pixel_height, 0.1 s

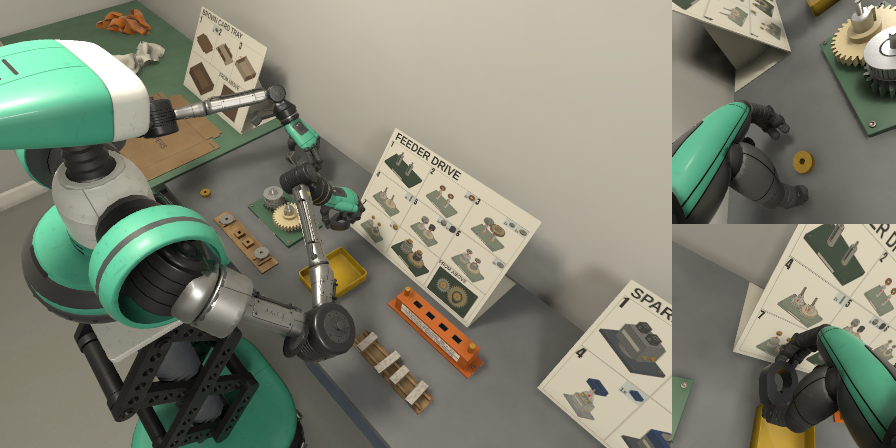R 10 831 754, 1 100 0, 92 -1 38, 47, tips 15 12 124, 24 74 125, 6 73 125, -10 43 56, -22 41 51. L -103 888 1038, 1 100 0, -77 1 64, 68, tips 15 -5 124, 24 -88 126, 6 -88 126, -10 -40 66, -22 -39 59. Base. Camera 938, 0 75 67, 100 0 0

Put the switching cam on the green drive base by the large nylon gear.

R319210109501487501485t503537490i497480495m500483494r500500500l501500500 L303163050500500500499i500501500m500501500r500500500l500500500 B500500500
